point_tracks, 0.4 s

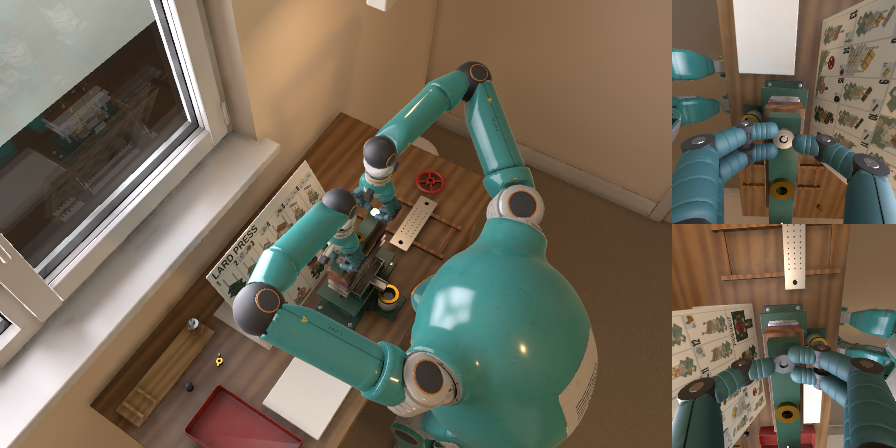R 99 -28 1498, 1 55 83, 84 44 -31, 13, tips 0 -17 129, 12 12 130, -12 14 131. L 11 89 1423, 2 55 84, -84 -45 31, 13, tips 0 17 129, 12 -14 130, -12 -14 130. Base. Camera 1511, -1 -55 -84
0: (376.4, 183.0, 1.398)
1: (368.7, 209.1, 1.503)
2: (379.9, 214.8, 1.493)
3: (0.000, -0.017, 0.129)
4: (0.012, 0.012, 0.130)
5: (-0.012, 0.014, 0.131)
10: (339.0, 233.7, 1.323)
11: (333.8, 257.1, 1.429)
12: (345.4, 263.6, 1.418)
13: (0.000, 0.017, 0.129)
14: (0.012, -0.014, 0.130)
15: (-0.012, -0.014, 0.130)
base: (0.000, 0.000, 0.000)

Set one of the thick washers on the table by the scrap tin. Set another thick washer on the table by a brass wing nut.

0: (377.9, 171.2, 1.374)
1: (372.0, 199.7, 1.477)
2: (379.0, 203.2, 1.471)
3: (0.000, -0.013, 0.127)
4: (0.012, 0.008, 0.128)
5: (-0.012, 0.008, 0.128)
10: (335.0, 227.4, 1.290)
11: (332.3, 253.1, 1.394)
12: (339.5, 257.1, 1.387)
13: (0.000, 0.011, 0.127)
14: (0.012, -0.009, 0.128)
15: (-0.012, -0.009, 0.128)
